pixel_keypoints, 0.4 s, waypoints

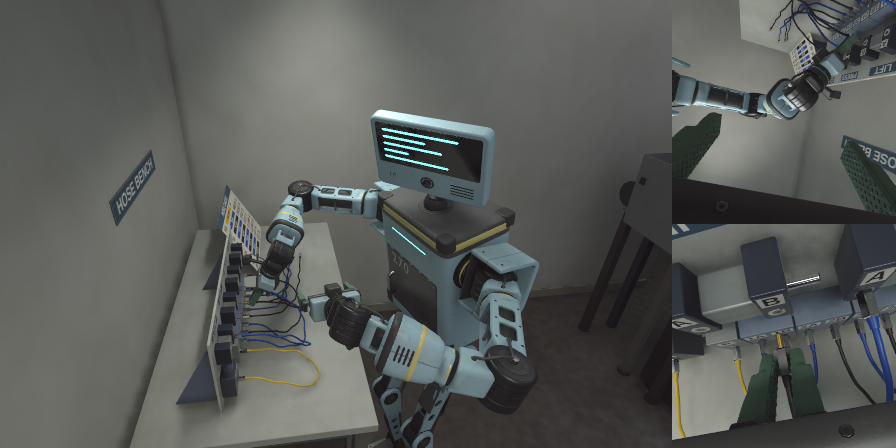R -281 257 1361, -50 79 35, -14 -47 87, 13. L -30 167 1003, -28 -16 95, -96 13 -26, 110. Base. Camera 1085, 1 -87 -49

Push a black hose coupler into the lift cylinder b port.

R431572499415615504416609496 L500623499461606500511592500 B500500500
